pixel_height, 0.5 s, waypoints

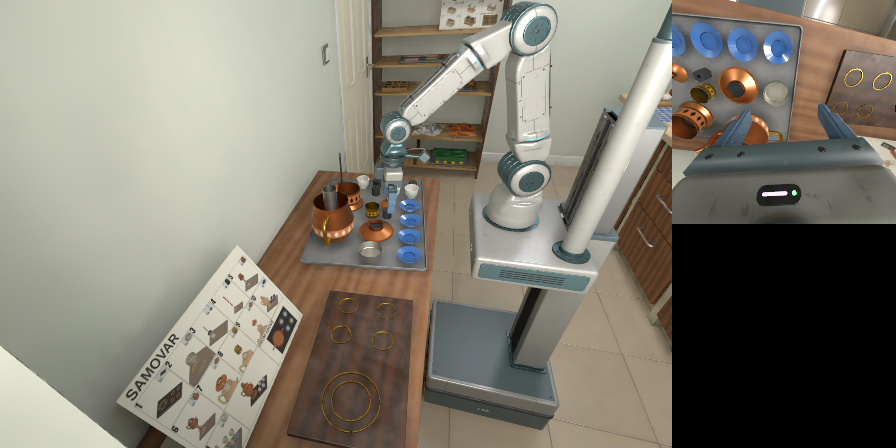R 113 565 842, -6 100 0, -1 0 -100, 96. Camera 827, -5 61 79, 100 8 0

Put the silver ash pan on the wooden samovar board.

R370240068496443516500
